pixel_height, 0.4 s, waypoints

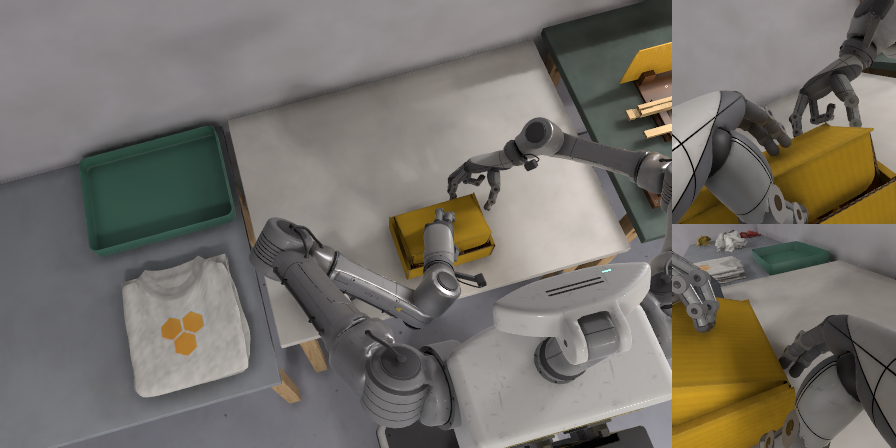R 243 1504 653, -23 76 -60, -93 0 36, 70, tips 12 8 134, 26 93 135, 7 94 136, -11 43 71. L 182 1451 538, 28 89 35, 17 32 -93, 62, tips 12 -12 134, 26 -90 135, 7 -90 135, -11 -43 71. Base. Camera 1561, -6 93 37, 100 6 0

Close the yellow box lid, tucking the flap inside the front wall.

R470200058500500500499t501501499i499499500m500500500r500500500 L449238110491499498503t500500500i500495500m500496500r501500500 B500500500
